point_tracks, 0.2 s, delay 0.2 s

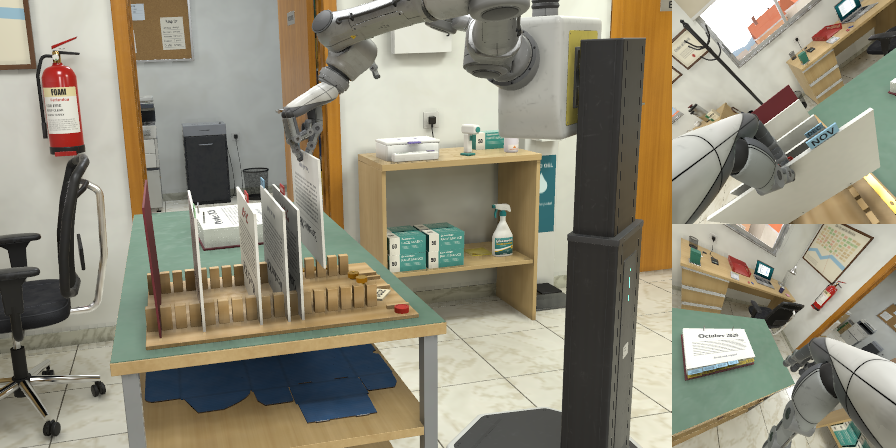R 57 -414 1994, 4 97 23, -81 -10 57, 104, tips 9 -10 133, 25 112 135, 7 113 135, -11 113 131. L -66 -144 1476, 3 97 23, 97 -9 22, 0, tips 17 -43 134, 18 -58 135, 7 -47 70, -11 -45 62. Base. Camera 1333, -3 -97 -23
0: (354.3, 29.1, 1.967)
1: (374.4, 73.5, 1.958)
2: (337.4, 74.2, 2.029)
3: (0.009, -0.010, 0.133)
4: (0.025, 0.112, 0.135)
5: (0.007, 0.113, 0.135)
6: (-0.011, 0.113, 0.131)
10: (300.2, 93.9, 1.449)
11: (307.6, 152.8, 1.478)
12: (298.1, 153.4, 1.474)
13: (0.017, -0.043, 0.134)
14: (0.018, -0.058, 0.135)
15: (0.007, -0.047, 0.070)
16: (-0.011, -0.045, 0.062)
base: (0.000, 0.000, 0.000)

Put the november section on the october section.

0: (353.4, 29.6, 1.968)
1: (373.5, 73.9, 1.959)
2: (336.6, 74.6, 2.030)
10: (289.3, 88.1, 1.552)
11: (296.7, 143.2, 1.581)
12: (287.7, 143.8, 1.577)
13: (0.022, -0.078, 0.116)
14: (0.025, -0.025, 0.116)
15: (0.007, -0.048, 0.068)
16: (-0.011, -0.046, 0.060)
base: (0.000, 0.000, 0.001)
